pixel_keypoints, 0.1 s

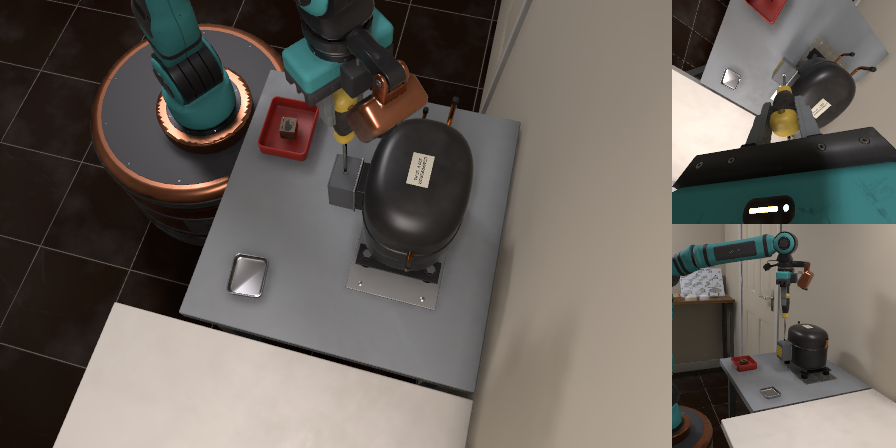R 7 -143 652, 4 37 93, 81 -55 19, 31. Camera 864, -3 -37 -93

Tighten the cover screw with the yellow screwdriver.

R501223500494341499515308501
